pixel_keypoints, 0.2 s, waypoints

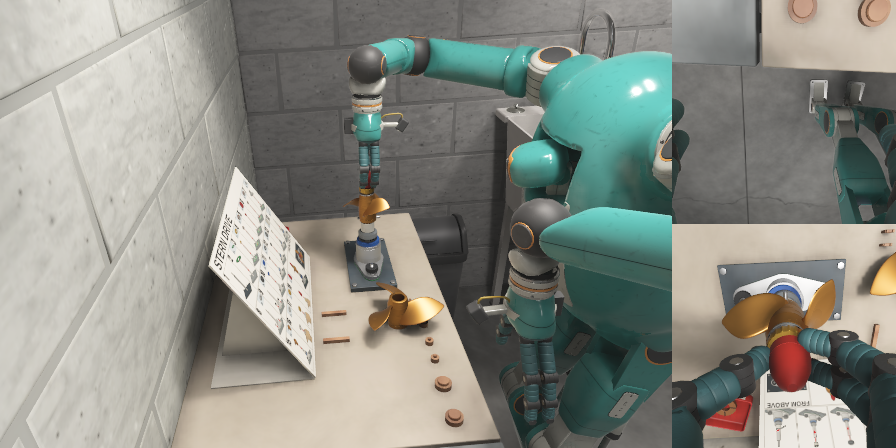R 66 -95 1090, 3 89 45, 7 45 -89, 16, tips 0 -15 143, 12 17 145, -12 19 144. L 262 210 735, 6 88 48, -5 -48 88, 126, tips 0 75 145, 12 -74 147, -12 -74 147. Base. Camera 1453, -5 -88 -47

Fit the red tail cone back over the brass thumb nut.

R530362509530440504531445516t500528485i500477491m500477491 L689616500 B500500500
